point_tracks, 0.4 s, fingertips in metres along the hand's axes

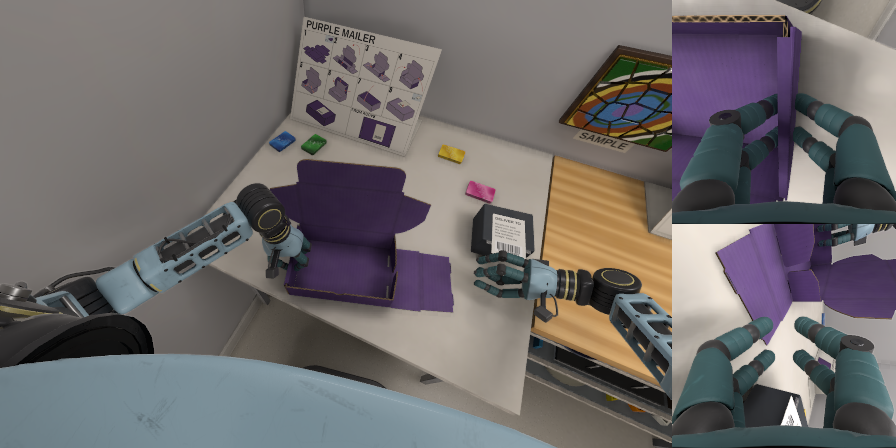R 330 109 661, -86 -8 50, -30 -72 -62, 19, tips 19 -17 132, 19 17 131, -19 17 131, -19 -17 131. L -97 87 705, 17 52 84, -98 -2 21, 3, tips 19 15 129, 19 -4 130, -19 -4 130, -19 14 130. Base. Head 13 59. Camera 1515, 0 -52 -86
0: (546.5, 281.0, 0.601)
1: (481.3, 276.7, 0.673)
2: (481.6, 266.1, 0.649)
3 thumb: (0.019, -0.017, 0.132)
4 index: (0.019, 0.017, 0.131)
5 middle: (-0.019, 0.017, 0.131)
6 ring: (-0.019, -0.017, 0.131)
10: (278.4, 234.6, 0.605)
11: (290.3, 258.8, 0.708)
12: (299.2, 259.2, 0.703)
13 thumb: (0.019, 0.015, 0.129)
14 index: (0.019, -0.004, 0.130)
15 middle: (-0.019, -0.004, 0.130)
16 ring: (-0.019, 0.014, 0.130)
base: (0.000, 0.000, 0.000)
head: (0.235, 1.027)

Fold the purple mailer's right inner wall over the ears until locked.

0: (544.3, 281.3, 0.605)
1: (479.8, 276.8, 0.679)
2: (479.9, 266.4, 0.655)
10: (278.5, 235.2, 0.607)
11: (291.1, 259.5, 0.710)
12: (298.9, 259.8, 0.705)
13 thumb: (0.019, -0.011, 0.116)
14 index: (0.019, 0.031, 0.101)
15 middle: (-0.019, 0.031, 0.100)
16 ring: (-0.019, -0.024, 0.104)
